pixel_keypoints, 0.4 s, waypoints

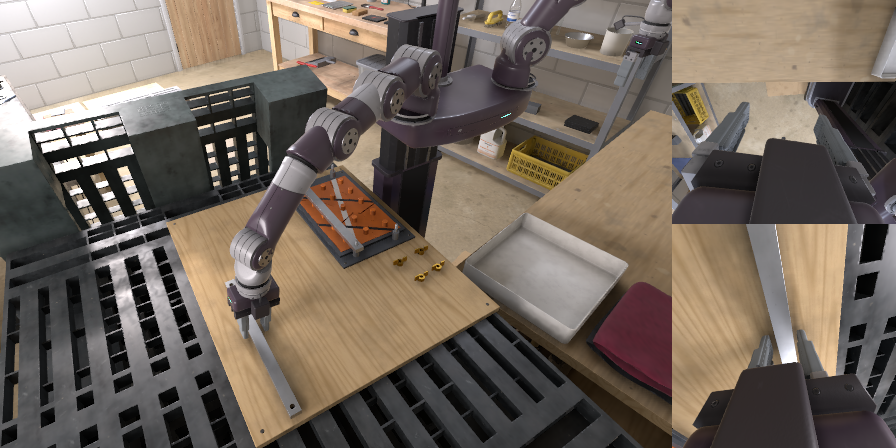R -177 223 878, -11 79 60, -86 23 -46, 36. L 878 -434 1202, 2 76 65, -87 34 -37, 94. Base. Camera 1672, -1 -76 -65

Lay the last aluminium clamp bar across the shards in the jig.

R417595503430646502406659502 L812217500 B500500500
